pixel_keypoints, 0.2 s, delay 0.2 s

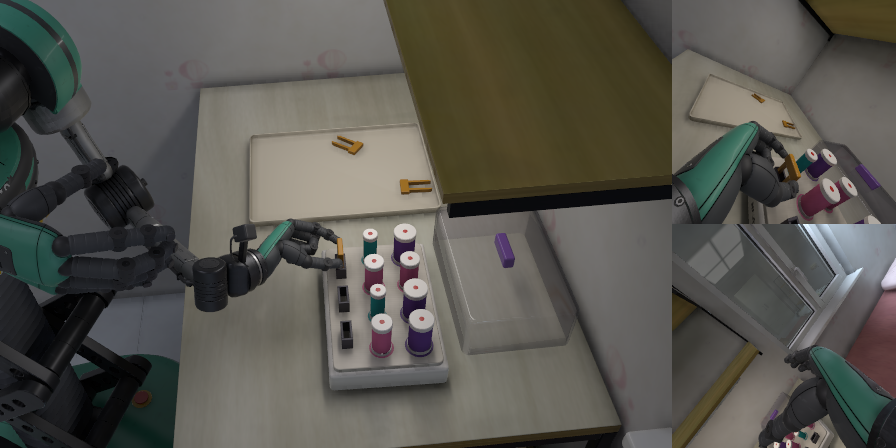R -194 -20 644, 72 -38 57, 67 58 -46, 96, tips 15 -12 123, 21 106 124, 4 106 125, -13 107 122, -28 104 102. L -4 41 1139, 94 19 28, 7 71 -70, 23, tips 13 -19 125, 15 -69 125, 7 -44 68, -10 -41 60, -22 -40 54. Base. Camera 946, -3 -70 -71

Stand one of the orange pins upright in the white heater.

R163546500 L425511495498547494496516497t500503500i500497500m500500500r500501501l501500501 B500500500
